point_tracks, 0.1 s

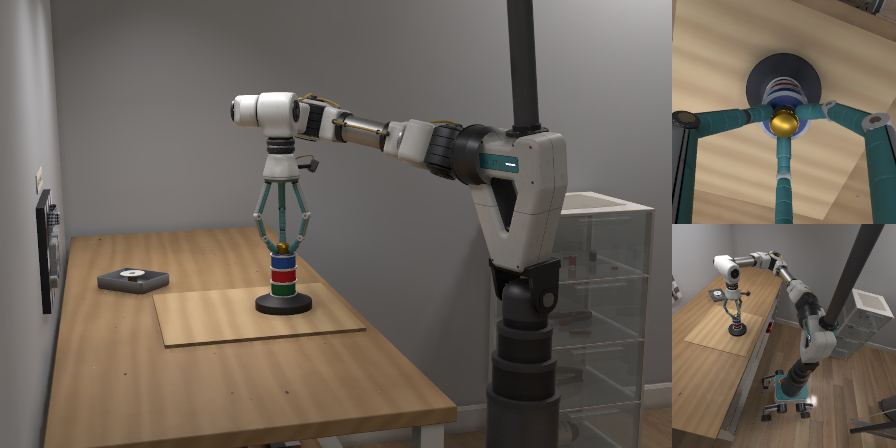R -114 49 1896, 1 98 18, 7 18 -98, 26, tips 0 -19 199, 16 10 200, -17 10 199. Base. Camera 538, -1 -98 -18
0: (280.8, 190.7, 1.875)
1: (281.9, 243.7, 1.919)
2: (282.1, 248.1, 1.874)
3: (0.000, -0.019, 0.199)
4: (0.016, 0.010, 0.200)
5: (-0.017, 0.010, 0.199)
base: (0.000, 0.000, 0.000)

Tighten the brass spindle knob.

0: (280.8, 190.9, 1.874)
1: (277.2, 244.1, 1.917)
2: (286.2, 248.1, 1.875)
3: (0.000, -0.020, 0.199)
4: (0.017, 0.011, 0.200)
5: (-0.018, 0.011, 0.199)
